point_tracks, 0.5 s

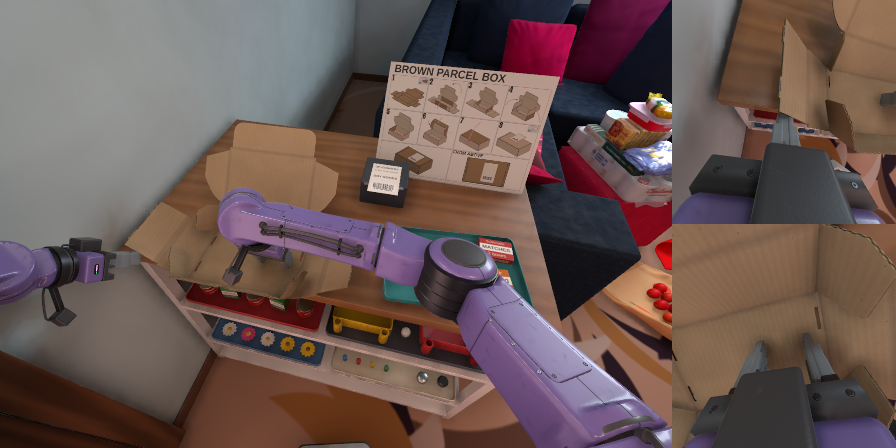R -137 78 685, 7 44 89, 96 20 -17, 51. L -430 72 639, 28 1 96, 95 13 -28, 0. Base. Head -2 48. Camera 1380, 0 -67 -74
0: (258.8, 236.3, 0.578)
1: (259.9, 254.2, 0.691)
2: (289.2, 261.0, 0.679)
10: (67.7, 264.3, 0.524)
11: (135.4, 258.0, 0.636)
12: (128.2, 256.4, 0.642)
base: (0.000, 0.000, 0.000)
head: (-0.043, 0.841)

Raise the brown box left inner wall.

0: (260.5, 239.6, 0.588)
1: (261.2, 256.9, 0.701)
2: (290.2, 263.6, 0.689)
10: (89.4, 240.5, 0.470)
11: (160.7, 241.0, 0.580)
12: (152.8, 239.5, 0.587)
head: (-0.045, 0.840)
